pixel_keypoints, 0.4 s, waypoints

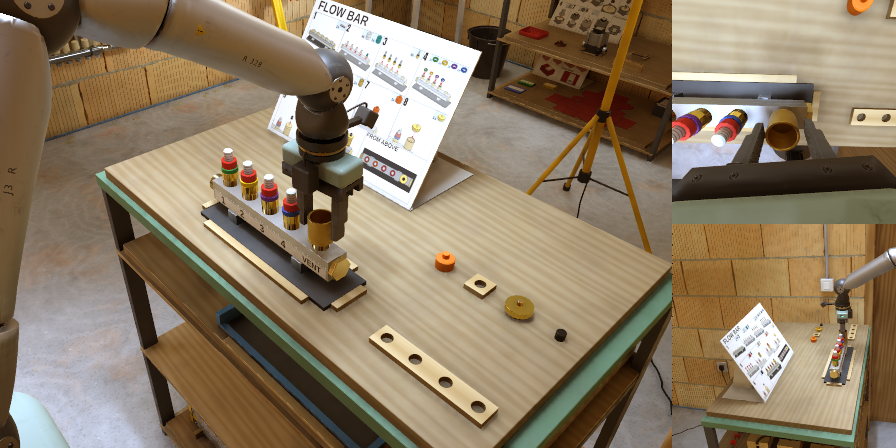R -21 -1 899, -2 80 59, 76 40 -51, 51. Base. Camera 668, 2 -80 -59

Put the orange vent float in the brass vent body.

R485377491465473489505498494 B500500500
